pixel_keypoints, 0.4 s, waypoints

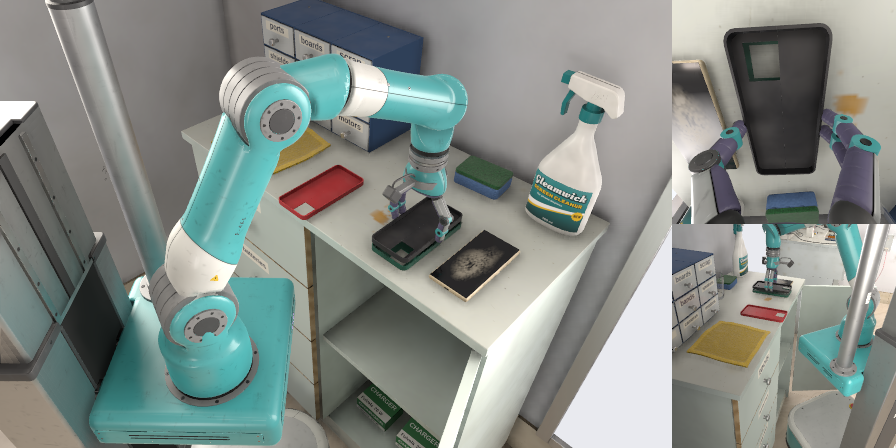R 141 -3 883, 0 74 67, -70 -48 53, 74, tips 0 -45 123, 10 43 124, -10 43 124. Camera 1478, -1 -75 -66

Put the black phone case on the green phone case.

R589411499600514504564481495t500509500i500493500m500493500
